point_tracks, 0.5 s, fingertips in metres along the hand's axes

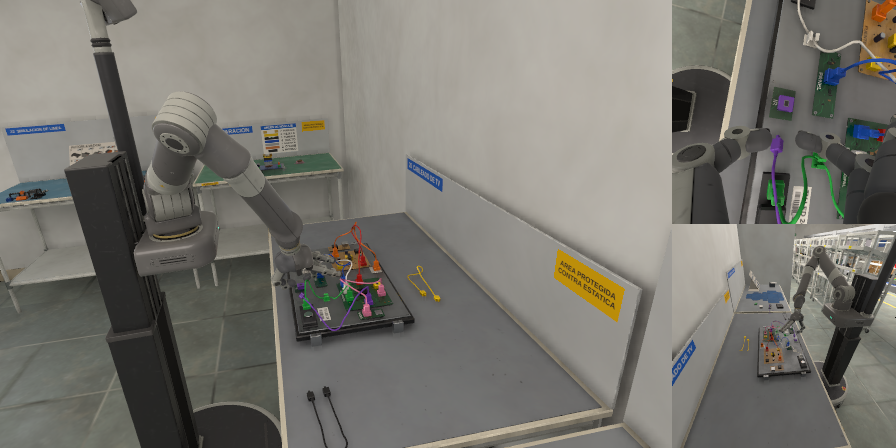R -116 187 1335, 9 67 74, 93 -32 17, 26, tips 0 -26 158, 30 125 157, 0 23 160, -30 125 157. Base. Camera 739, -6 -93 -36
0: (292.9, 258.6, 1.246)
1: (292.2, 283.4, 1.331)
2: (305.6, 278.6, 1.339)
3 thumb: (0.000, -0.026, 0.158)
4 index: (0.030, 0.125, 0.157)
5 middle: (0.000, 0.023, 0.160)
6 ring: (-0.030, 0.125, 0.157)
base: (0.000, 0.000, 0.000)

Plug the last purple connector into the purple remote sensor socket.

0: (292.9, 270.1, 1.231)
1: (293.8, 291.1, 1.325)
2: (306.7, 284.9, 1.332)
3 thumb: (0.000, -0.025, 0.157)
4 index: (0.030, 0.124, 0.157)
